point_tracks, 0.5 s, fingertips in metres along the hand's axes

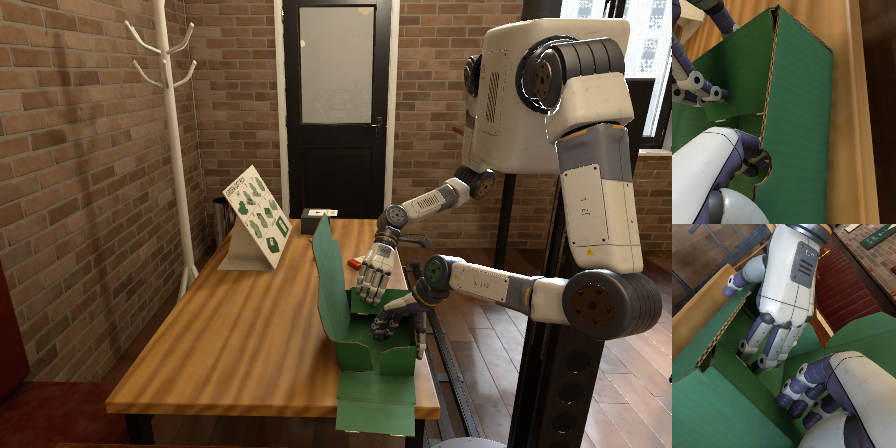R 96 189 1125, -31 94 12, -11 9 -99, 46, tips 16 16 125, 21 78 125, 4 77 124, -12 74 122, -28 76 109. L 150 277 1009, -15 99 8, 56 16 -81, 96, tips 16 8 123, 22 -108 123, 4 -106 125, -12 -106 122, -29 -104 102. Base. Camera 1413, 0 -95 -33
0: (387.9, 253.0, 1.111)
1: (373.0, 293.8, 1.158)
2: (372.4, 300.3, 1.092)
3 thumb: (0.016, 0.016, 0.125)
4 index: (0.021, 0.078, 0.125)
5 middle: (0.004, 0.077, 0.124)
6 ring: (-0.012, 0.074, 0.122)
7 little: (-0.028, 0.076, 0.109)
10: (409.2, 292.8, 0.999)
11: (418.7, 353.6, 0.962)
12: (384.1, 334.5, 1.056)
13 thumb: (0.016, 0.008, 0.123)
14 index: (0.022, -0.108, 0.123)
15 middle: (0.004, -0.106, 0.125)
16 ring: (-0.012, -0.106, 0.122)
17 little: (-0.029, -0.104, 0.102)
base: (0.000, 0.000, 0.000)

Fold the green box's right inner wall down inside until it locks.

0: (388.6, 258.8, 1.106)
1: (370.8, 297.0, 1.156)
2: (370.2, 304.1, 1.105)
3 thumb: (0.016, 0.022, 0.124)
4 index: (0.021, 0.074, 0.125)
5 middle: (0.004, 0.077, 0.125)
10: (407.5, 299.8, 1.009)
11: (420.6, 359.8, 0.964)
12: (386.7, 344.0, 1.061)
13 thumb: (0.015, 0.008, 0.123)
14 index: (0.022, -0.111, 0.121)
15 middle: (0.015, -0.119, 0.123)
16 ring: (-0.012, -0.107, 0.122)
17 little: (-0.028, -0.105, 0.102)
